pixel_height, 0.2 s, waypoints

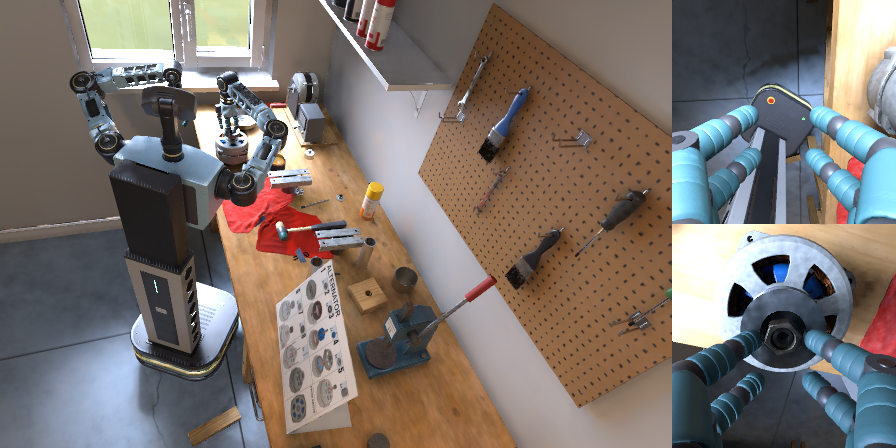R -262 1118 1522, 0 100 0, 56 0 -83, 30, tips 19 -23 131, 19 23 131, -19 23 131, -19 -23 131. L -456 1081 1471, -1 100 2, 96 0 29, 36, tips 19 26 131, 19 -26 131, -19 -26 131, -19 25 131. Base. Camera 1281, 14 72 68, 98 -19 0

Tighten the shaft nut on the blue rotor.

R227127163500500500491t500505500i500495500m500496500r500505500 L177120200500500500499i500500500m500500500r500499499 B500500500
